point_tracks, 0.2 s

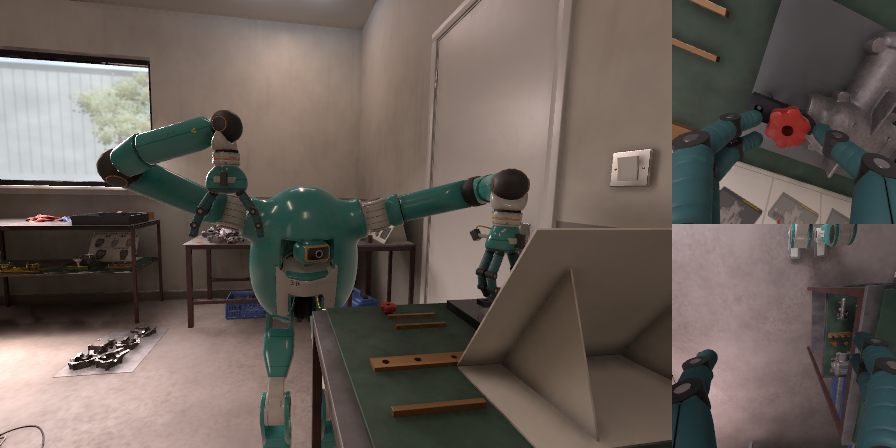R -250 16 728, -2 99 11, 99 0 15, 126, tips 0 -75 146, 12 74 147, -12 74 147. L 368 148 707, -4 99 10, 88 -1 47, 48, tips 0 37 146, 12 -29 146, -12 -28 146. Base. Camera 1178, 2 -99 -10
0: (226.0, 177.4, 0.715)
1: (193.6, 229.8, 0.717)
2: (259.3, 229.7, 0.739)
3: (0.000, -0.075, 0.146)
4: (0.012, 0.074, 0.147)
5: (-0.012, 0.074, 0.147)
10: (503.8, 236.2, 0.695)
11: (508.2, 287.4, 0.723)
12: (488.9, 290.8, 0.691)
13: (0.000, 0.037, 0.146)
14: (0.012, -0.029, 0.146)
15: (-0.012, -0.028, 0.146)
base: (0.000, 0.000, 0.000)

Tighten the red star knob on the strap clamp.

0: (226.0, 177.0, 0.717)
1: (193.7, 229.2, 0.719)
2: (259.2, 229.1, 0.741)
10: (503.9, 235.6, 0.699)
11: (508.0, 286.6, 0.726)
12: (489.9, 289.7, 0.696)
13: (0.000, 0.032, 0.145)
14: (0.012, -0.028, 0.146)
15: (-0.012, -0.029, 0.146)
